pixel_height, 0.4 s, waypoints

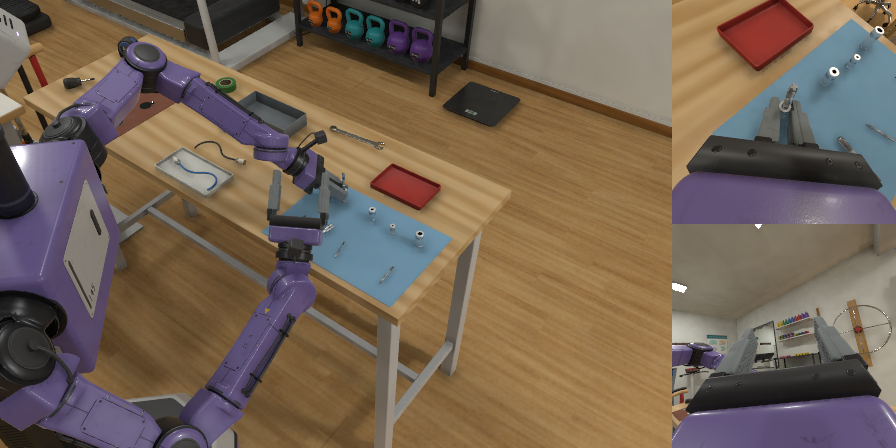R -88 748 886, 10 -66 74, 99 0 -14, 80. L -18 1000 1132, 75 66 -2, -2 0 -100, 16. Camera 1030, -2 70 71, 100 3 0

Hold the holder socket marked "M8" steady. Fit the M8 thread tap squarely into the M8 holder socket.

R300177282501500500500 L340191029500500501514
